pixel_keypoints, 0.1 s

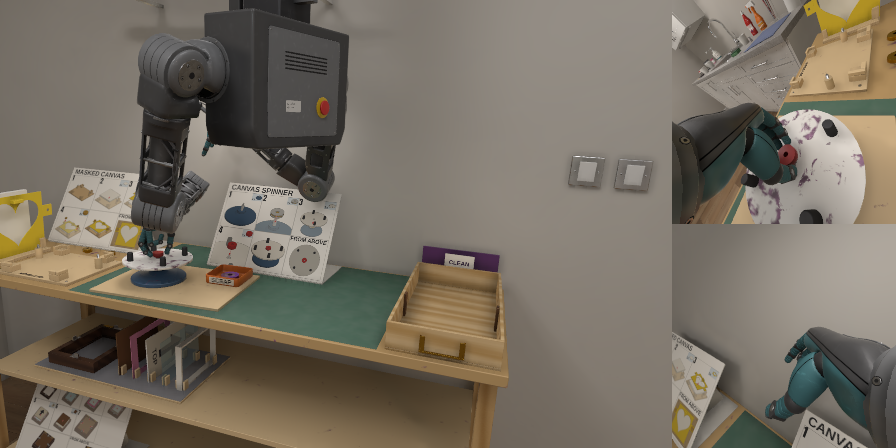R -433 -259 1631, -50 75 43, 7 -46 88, 49, tips 15 3 125, 14 90 125, 6 44 74, -10 40 66. L -533 82 1437, -5 97 23, 88 -7 47, 33, tips 15 -23 124, 24 -70 126, 7 -70 125, -10 -40 66. Base. Camera 533, 5 -97 -23

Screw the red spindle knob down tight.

R386341500370389503375382497t500500500i500501500m500500500r500500500 L321481500330538498314540502t500499500i500503500m500503500r500500501 B500500500
